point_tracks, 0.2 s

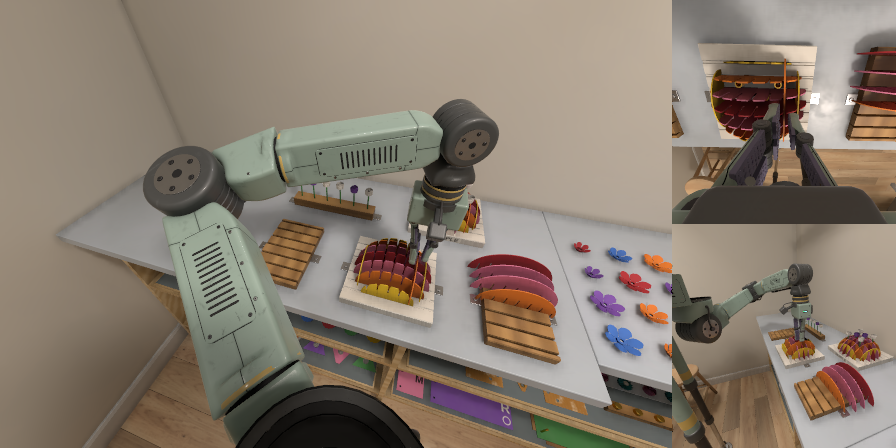R 167 55 522, 0 72 69, 96 20 -21, 10. Base. Camera 515, 0 -72 -70
0: (435.3, 204.3, 0.439)
1: (411.6, 249.2, 0.525)
2: (427.1, 252.5, 0.519)
base: (0.000, 0.000, 0.000)

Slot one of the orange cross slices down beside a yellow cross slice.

0: (435.6, 203.9, 0.438)
1: (412.1, 251.0, 0.521)
2: (427.0, 250.1, 0.522)
